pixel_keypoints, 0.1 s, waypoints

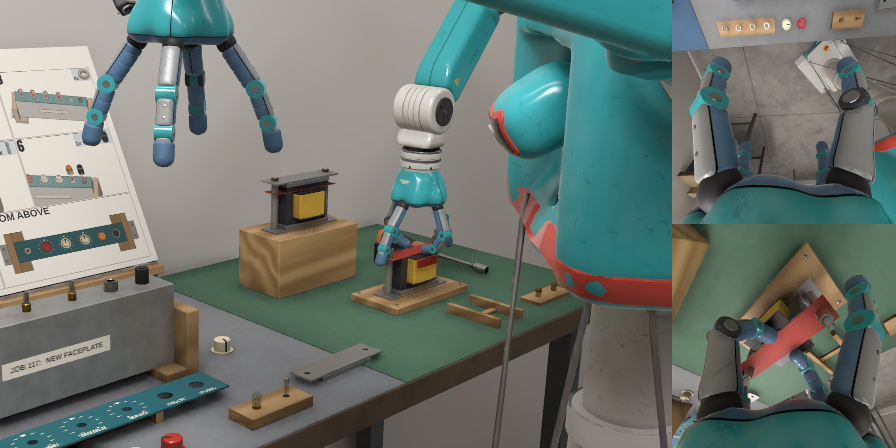R 119 41 1457, -4 97 25, 73 20 -66, 23, tips 0 -18 111, 79 0 120, 0 18 111, -80 0 120. L -124 -71 786, -3 97 25, 4 -25 97, 126, tips 0 73 123, 73 0 123, 0 -73 123, -73 0 123. Base. Camera 1324, 3 -97 -25

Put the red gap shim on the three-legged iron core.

R583422499571537496585543503t500502499i501500500m500498499r500500500 L346143500 B499500500
